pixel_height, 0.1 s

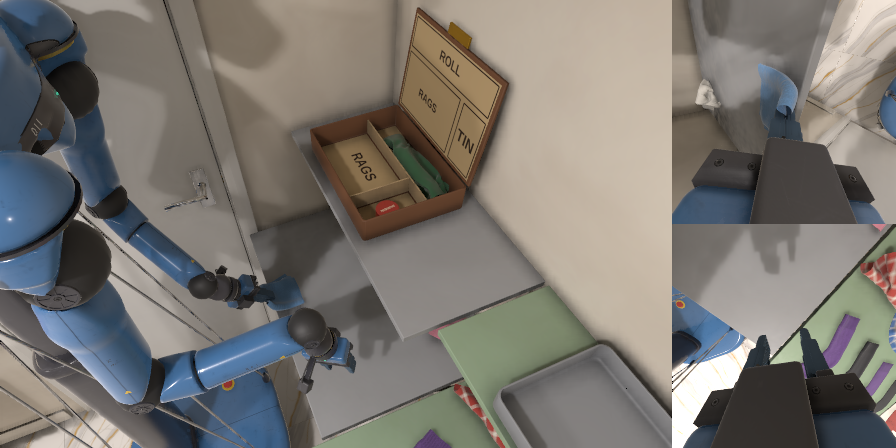R -45 1012 450, 24 97 10, 94 -21 -25, 45. L -262 1162 733, 64 72 27, -67 69 -28, 3. Base. Camera 1196, -4 75 65, 100 5 0

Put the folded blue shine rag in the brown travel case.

R339363184 L273289064496501511502 B500500500
